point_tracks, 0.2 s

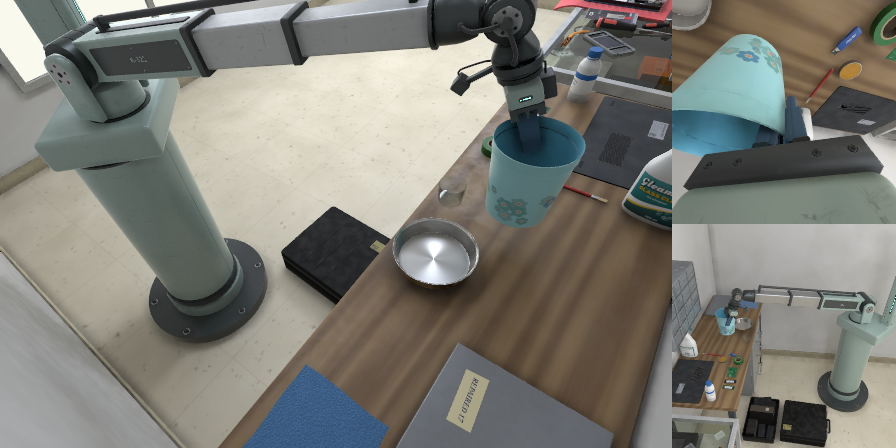R 330 -141 675, 42 70 58, 18 -69 70, 11. Camera 619, -9 -66 -75
0: (518.8, 75.9, 0.605)
1: (530.5, 145.4, 0.664)
2: (527.7, 135.6, 0.685)

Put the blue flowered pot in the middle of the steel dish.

0: (489.2, 84.6, 0.595)
1: (503.1, 153.1, 0.657)
2: (502.1, 146.3, 0.671)
